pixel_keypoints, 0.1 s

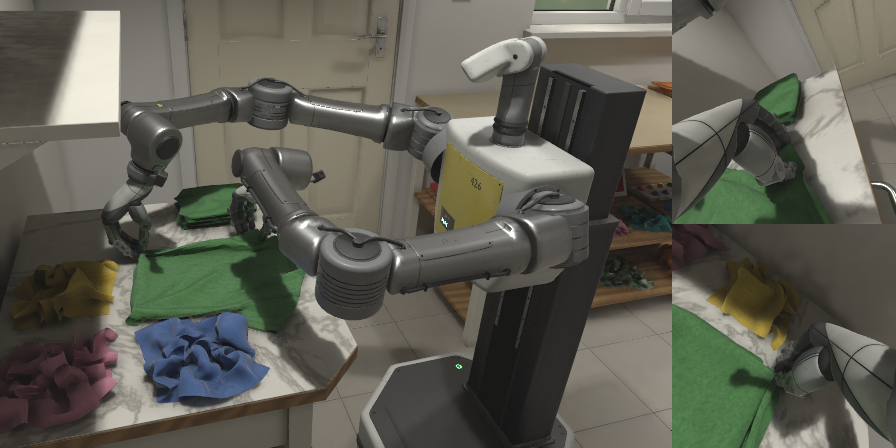R -393 48 1173, 20 83 53, -95 29 -9, 0, tips 18 48 132, 25 63 135, 6 61 134, -11 58 131. L -174 14 1271, -11 83 54, 69 46 -56, 33, tips 15 -27 134, 25 -76 135, 6 -77 135, -11 -75 131. Base. Camera 1457, 5 -87 -49

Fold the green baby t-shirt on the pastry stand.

R281459500t501512495i498489496m500497499 L422438501426516502413502499t500497500i500504500m500504500r500503500 B500500500
